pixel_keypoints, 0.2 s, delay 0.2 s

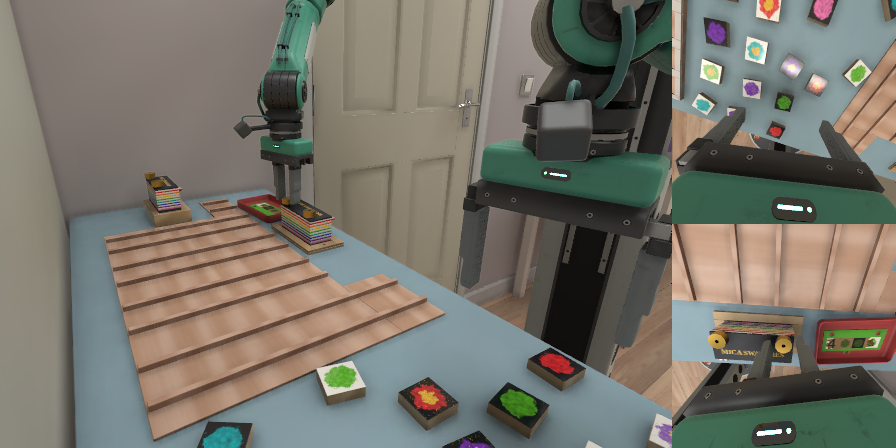R -102 -59 821, -1 94 35, -73 -24 64, 34. L 169 60 323, 0 94 35, -71 -24 66, 110. Base. Camera 304, 0 -94 -34

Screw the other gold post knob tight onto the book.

R449371501455461499447453502 L731389500629568500796655500 B500500500
